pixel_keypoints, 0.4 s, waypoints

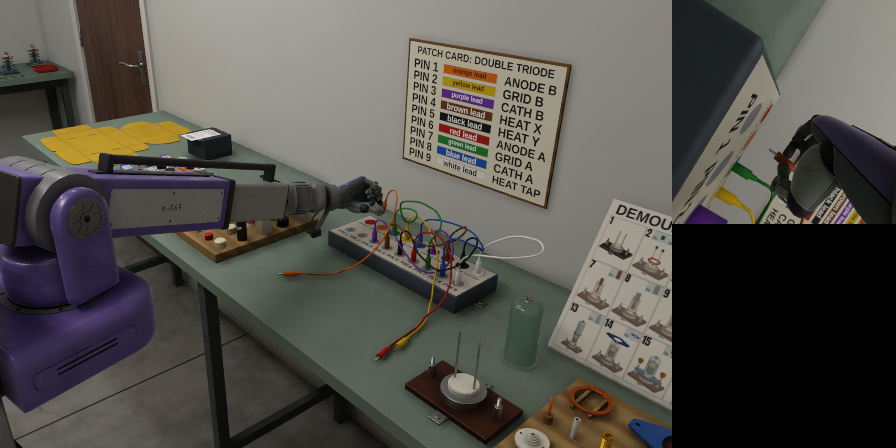R 127 -40 1498, 95 27 -14, 25 -41 88, 0, tips 18 37 103, 19 59 104, 7 33 77, -8 30 70, -17 31 62. Base. Camera 708, 1 -90 -43

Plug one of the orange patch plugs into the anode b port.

R504454500549477498551470502t500503498i501497498m500500500r500500498l501500501
